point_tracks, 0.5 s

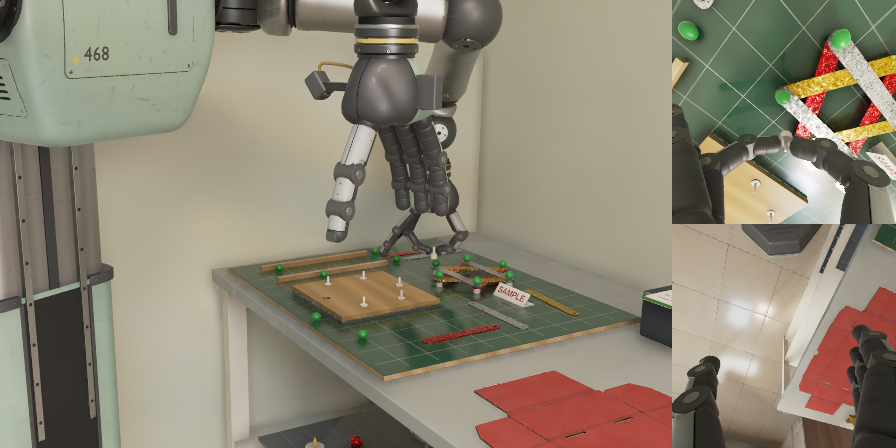R 46 -13 815, 0 97 23, 59 -19 78, 126, tips 0 -75 145, 23 74 147, 0 74 147, -23 74 147. L 183 57 1580, 1 97 24, 93 8 -36, 7, tips 0 14 129, 23 -96 135, 0 -10 131, -23 -91 138. Base. Camera 487, 0 -97 -24
0: (384.5, 83.9, 0.787)
1: (337.7, 223.2, 0.758)
2: (420.9, 196.9, 0.872)
3: (0.000, -0.075, 0.145)
4: (0.023, 0.074, 0.147)
5: (0.000, 0.074, 0.147)
6: (-0.023, 0.074, 0.147)
10: (433.2, 190.7, 1.551)
11: (439.1, 254.0, 1.575)
12: (425.3, 252.6, 1.585)
13: (0.000, 0.014, 0.129)
14: (0.023, -0.096, 0.135)
15: (0.000, -0.010, 0.131)
16: (-0.023, -0.091, 0.138)
base: (0.000, 0.000, 0.000)

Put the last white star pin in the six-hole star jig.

0: (384.4, 84.2, 0.786)
1: (337.7, 223.7, 0.757)
2: (421.0, 197.1, 0.871)
10: (384.0, 199.0, 1.481)
11: (388.7, 264.9, 1.506)
12: (378.1, 263.8, 1.513)
13: (0.000, 0.011, 0.128)
14: (0.023, -0.097, 0.134)
15: (0.000, -0.007, 0.129)
